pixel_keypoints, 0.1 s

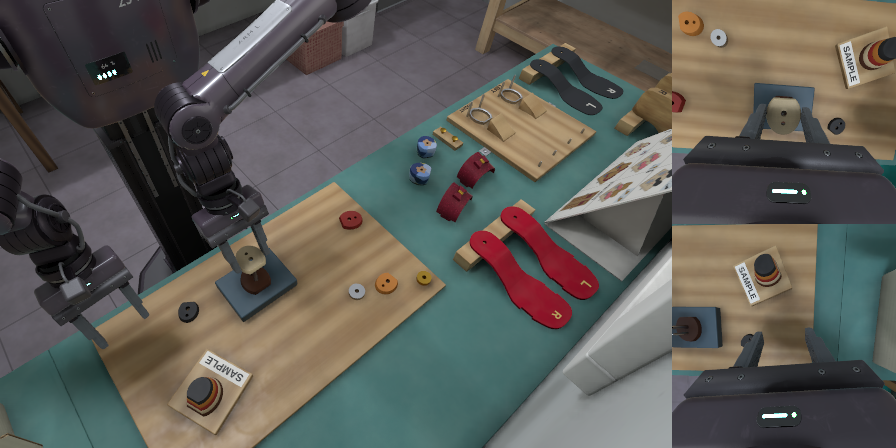R -337 158 682, 24 76 61, -71 56 -42, 60. L -156 58 783, 20 76 62, -78 51 -37, 50. Base. Camera 796, 2 -59 -81

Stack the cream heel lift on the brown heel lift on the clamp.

L391471505400562507427537502 B500500500
